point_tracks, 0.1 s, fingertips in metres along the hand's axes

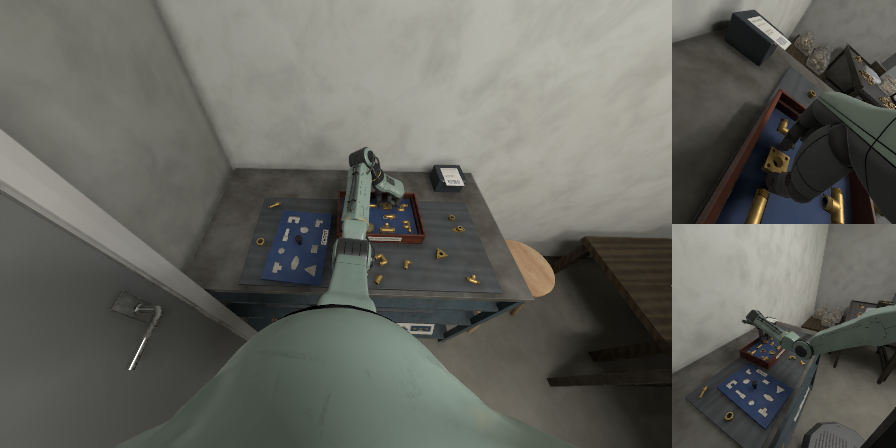R 215 -85 934, 2 60 80, 100 3 -6, 22, tips 20 28 149, 20 85 150, 8 53 78, -13 51 70. Base. Camera 1544, 0 -60 -80
0: (391.8, 180.9, 0.838)
1: (381.6, 202.4, 0.935)
2: (391.7, 202.6, 0.933)
3 thumb: (0.020, 0.028, 0.149)
4 index: (0.020, 0.085, 0.150)
5 middle: (0.008, 0.053, 0.078)
6 ring: (-0.013, 0.051, 0.070)
base: (0.000, 0.000, 0.000)

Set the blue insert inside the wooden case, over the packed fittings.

0: (391.9, 180.7, 0.837)
1: (381.3, 202.2, 0.934)
2: (392.1, 202.5, 0.932)
3 thumb: (0.020, 0.026, 0.149)
4 index: (0.020, 0.086, 0.150)
5 middle: (0.008, 0.054, 0.085)
6 ring: (-0.013, 0.050, 0.076)
base: (0.000, 0.000, 0.001)
